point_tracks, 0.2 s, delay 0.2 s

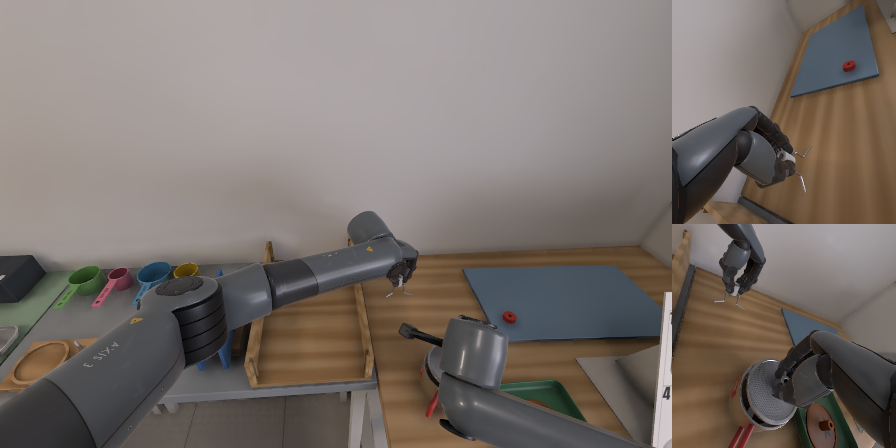R 226 254 589, 2 79 61, 58 -51 64, 8, tips 17 33 124, 24 56 124, 6 58 126, -14 42 57. L 159 136 771, 2 80 60, -75 42 -52, 8, tips 17 -33 123, 24 -57 124, 6 -58 124, -14 -43 57. Base. Camera 649, 0 -81 -59
0: (469.5, 318.5, 0.515)
1: (451.4, 362.1, 0.580)
2: (456.2, 350.7, 0.597)
3: (0.017, 0.033, 0.124)
4: (0.024, 0.056, 0.124)
5: (0.006, 0.058, 0.126)
6: (-0.014, 0.042, 0.057)
10: (404.2, 241.1, 0.698)
11: (395.1, 280.7, 0.764)
12: (402.4, 274.9, 0.778)
13: (0.017, -0.033, 0.123)
14: (0.024, -0.057, 0.124)
15: (0.006, -0.058, 0.124)
16: (-0.014, -0.043, 0.057)
base: (0.000, 0.000, 0.000)

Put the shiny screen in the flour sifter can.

0: (467.3, 323.3, 0.518)
1: (451.0, 363.5, 0.587)
2: (454.5, 355.1, 0.599)
3: (0.017, 0.050, 0.118)
4: (0.024, 0.051, 0.122)
5: (0.006, 0.046, 0.120)
6: (-0.013, 0.042, 0.057)
10: (404.1, 241.1, 0.698)
11: (396.2, 279.8, 0.766)
12: (401.3, 275.7, 0.776)
13: (0.019, -0.047, 0.118)
14: (0.024, -0.052, 0.122)
15: (0.006, -0.050, 0.121)
16: (-0.013, -0.042, 0.056)
